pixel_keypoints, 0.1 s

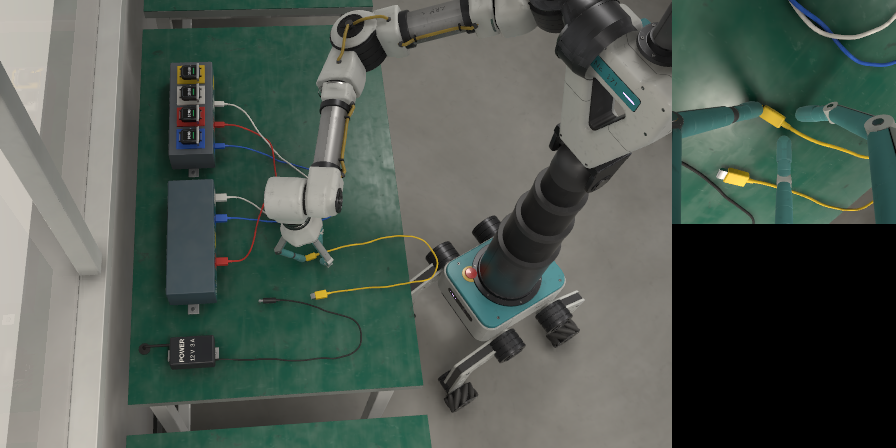R -44 66 1673, 17 39 91, 96 -28 -5, 34, tips 0 -30 199, 17 10 199, -17 10 199. Base. Camera 1544, 6 -45 -89

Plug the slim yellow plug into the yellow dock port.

R468514501470549501490539501t500498501i496498500m504498500 B500500500
